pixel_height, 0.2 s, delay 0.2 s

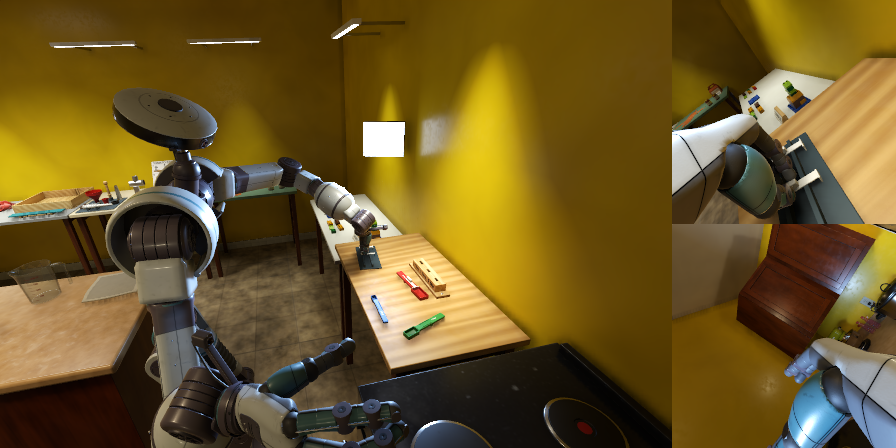R 18 342 283, 93 -16 33, 29 -22 -93, 119, tips 21 -14 152, 30 130 154, 6 130 155. L 109 771 1385, 0 100 6, 4 6 -100, 3, tips 22 -46 153, 34 -69 155, 9 -69 154. Base. Camera 818, -2 41 91, 100 5 0

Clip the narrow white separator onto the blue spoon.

R361378476t500500500 L365249070497480497497t502485495i498508497m499506497 B500500500
